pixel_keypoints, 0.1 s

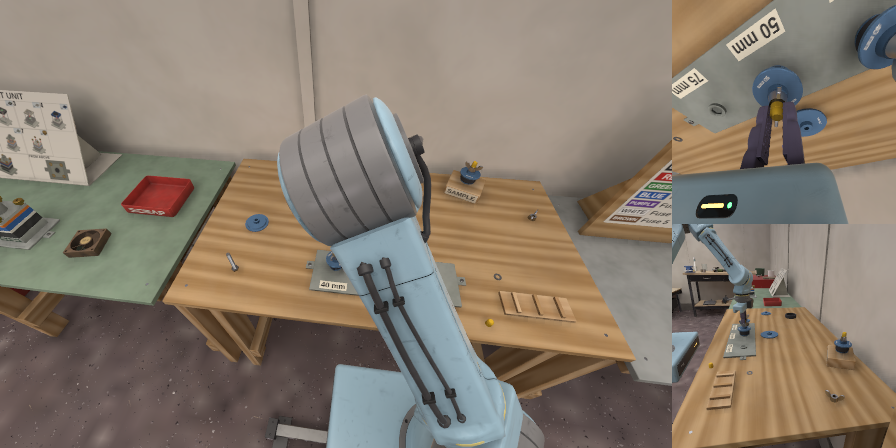R 114 72 686, -2 65 76, -92 -30 24, 14. Base. Camera 652, 0 -66 -76

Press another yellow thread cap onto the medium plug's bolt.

R553494499548543502541540497 B500500500
